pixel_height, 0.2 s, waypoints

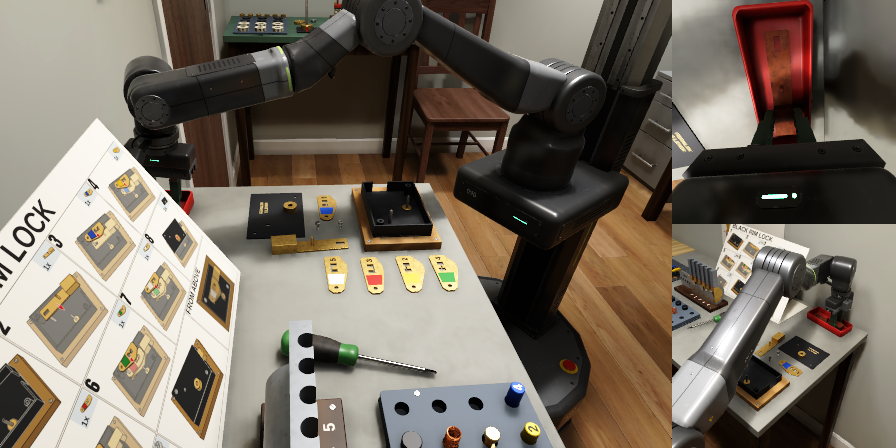R -297 462 690, -9 100 1, -100 -9 -1, 28. Base. Camera 489, 2 58 81, 100 -3 0

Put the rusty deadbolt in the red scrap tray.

R165205027500500500515 B500500500
